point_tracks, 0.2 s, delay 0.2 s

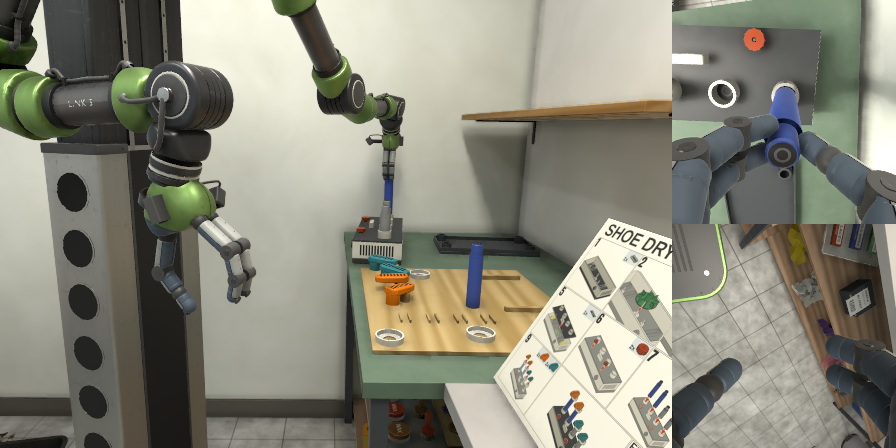R -152 86 576, 34 94 7, 88 -29 -37, 60, tips 0 -39 145, 12 38 146, -12 38 146. L 182 -167 1612, -3 98 19, 20 -18 96, 14, tips 0 17 146, 12 -13 146, -12 -15 146. Base. Camera 396, 1 -98 -21
0: (175.6, 201.3, 0.567)
1: (186.1, 300.8, 0.591)
2: (237.0, 285.8, 0.561)
3: (0.000, -0.039, 0.145)
4: (0.012, 0.038, 0.146)
5: (-0.012, 0.038, 0.146)
10: (389.9, 138.7, 1.590)
11: (388.5, 173.8, 1.629)
12: (387.6, 174.6, 1.596)
13: (0.000, 0.017, 0.146)
14: (0.012, -0.013, 0.146)
15: (-0.012, -0.015, 0.146)
base: (0.000, 0.000, 0.000)

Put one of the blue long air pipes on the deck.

0: (175.4, 201.3, 0.568)
1: (185.8, 300.9, 0.591)
2: (237.0, 285.8, 0.561)
3: (0.000, -0.040, 0.145)
4: (0.012, 0.037, 0.146)
5: (-0.012, 0.037, 0.146)
10: (389.6, 144.1, 1.593)
11: (387.9, 179.2, 1.626)
12: (387.4, 179.7, 1.606)
13: (0.000, 0.012, 0.143)
14: (0.012, -0.007, 0.144)
15: (-0.012, -0.012, 0.144)
